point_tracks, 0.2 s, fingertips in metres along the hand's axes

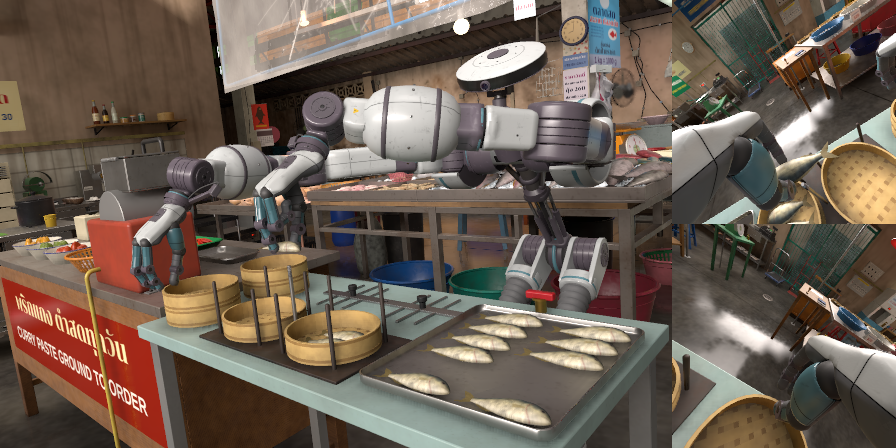R -381 125 1202, 11 98 15, -70 19 -69, 19, tips 21 38 153, 29 77 154, 6 77 155. L -97 32 1012, 9 99 12, 70 -15 70, 16, tips 22 -33 153, 23 -82 155, 9 -56 78. Base. Camera 379, -11 -98 -15
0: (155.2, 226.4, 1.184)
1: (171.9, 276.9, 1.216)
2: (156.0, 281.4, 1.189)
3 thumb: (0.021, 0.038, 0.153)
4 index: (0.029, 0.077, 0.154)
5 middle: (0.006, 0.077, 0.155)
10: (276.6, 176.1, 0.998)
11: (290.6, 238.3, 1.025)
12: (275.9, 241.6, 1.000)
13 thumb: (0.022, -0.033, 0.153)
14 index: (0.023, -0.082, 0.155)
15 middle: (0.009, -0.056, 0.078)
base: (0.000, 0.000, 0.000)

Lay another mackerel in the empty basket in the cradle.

0: (155.4, 226.5, 1.183)
1: (172.1, 277.0, 1.215)
2: (156.2, 281.5, 1.189)
10: (259.7, 187.5, 1.036)
11: (270.4, 248.1, 1.055)
12: (261.8, 249.9, 1.040)
13 thumb: (0.023, -0.044, 0.150)
14 index: (0.025, -0.071, 0.152)
